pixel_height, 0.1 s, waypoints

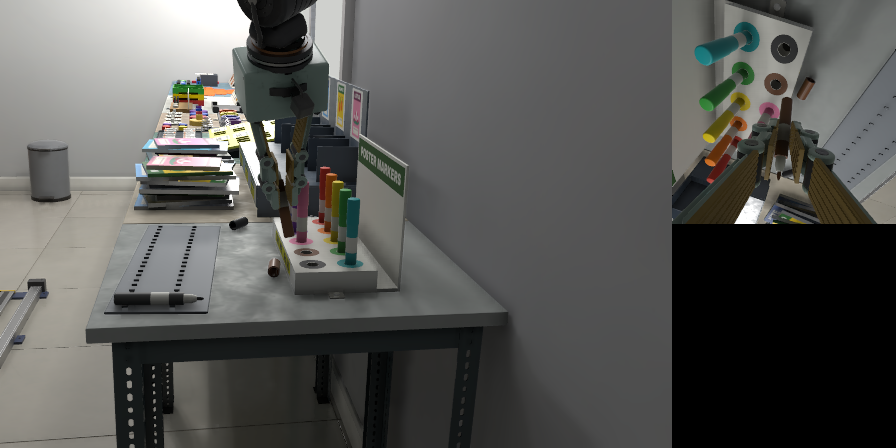R -74 251 1070, 0 90 45, -94 16 -31, 16. Base. Camera 388, 1 27 96, 100 -4 0

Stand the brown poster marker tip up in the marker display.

R296198127520518511484 B500500500
